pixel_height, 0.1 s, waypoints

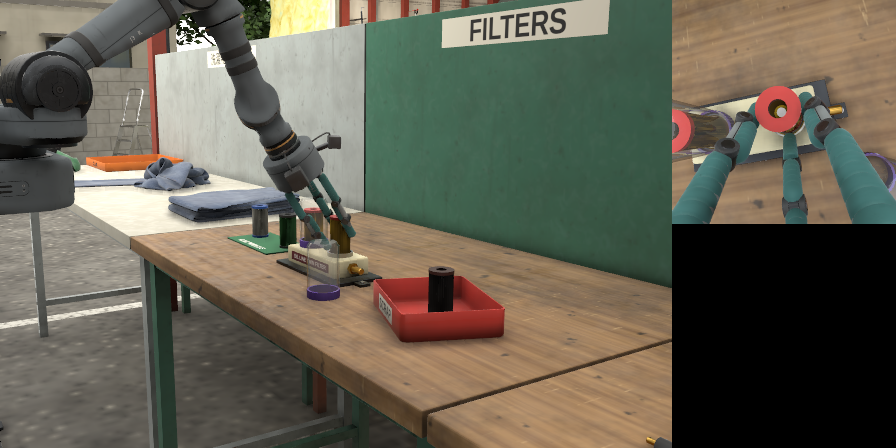R 0 267 1364, 47 83 29, 81 -27 -52, 46. Camera 357, 0 18 98, 100 0 0

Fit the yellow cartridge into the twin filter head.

R335232089500500500536
